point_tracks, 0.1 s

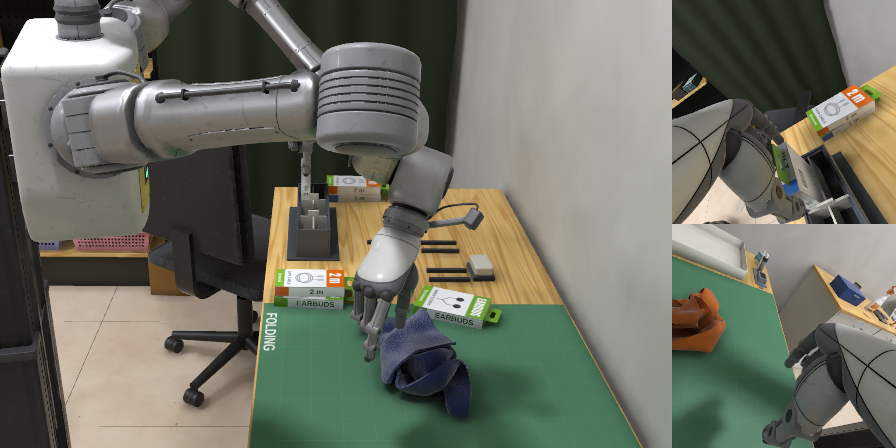R 72 157 1124, -3 91 42, -54 34 -77, 53, tips 11 4 134, 16 99 135, 7 47 80, -11 44 71. L -67 -144 1867, 3 89 46, 8 45 -89, 50, tips 11 -6 134, 16 -97 135, 7 -47 79, -10 -43 70. Base. Camera 1636, 2 -90 -43
0: (391.2, 258.9, 1.074)
1: (398.6, 323.3, 1.153)
2: (373.3, 346.7, 1.096)
3: (0.011, 0.004, 0.134)
4: (0.016, 0.099, 0.135)
5: (0.007, 0.047, 0.080)
6: (-0.011, 0.044, 0.071)
10: (303.7, 112.1, 1.812)
11: (307.1, 166.9, 1.836)
12: (305.5, 155.5, 1.898)
13: (0.011, -0.006, 0.134)
14: (0.016, -0.097, 0.135)
15: (0.007, -0.047, 0.079)
16: (-0.010, -0.043, 0.070)
base: (0.000, 0.000, 0.000)

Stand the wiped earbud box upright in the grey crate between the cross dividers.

0: (391.2, 259.0, 1.073)
1: (398.5, 323.2, 1.152)
2: (373.2, 346.7, 1.096)
4: (0.016, 0.098, 0.135)
10: (305.4, 103.2, 1.799)
11: (308.9, 159.6, 1.817)
12: (307.1, 146.4, 1.890)
13: (0.010, 0.004, 0.134)
14: (0.016, -0.106, 0.135)
16: (-0.011, -0.043, 0.070)
